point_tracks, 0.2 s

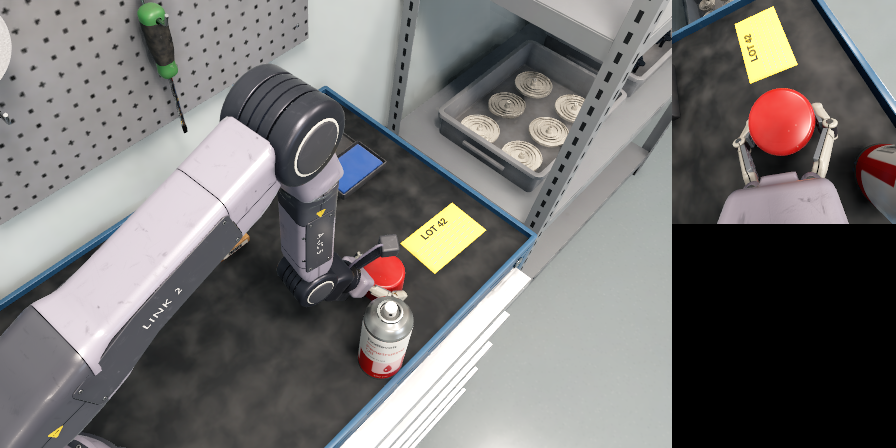R 73 83 909, 55 9 83, 58 68 -46, 64. Camera 810, 2 -57 -82
0: (340.3, 275.6, 0.809)
1: (366.4, 257.7, 0.928)
2: (400.1, 297.1, 0.889)

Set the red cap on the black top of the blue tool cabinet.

0: (340.3, 276.3, 0.811)
1: (368.1, 260.5, 0.928)
2: (398.1, 295.5, 0.893)
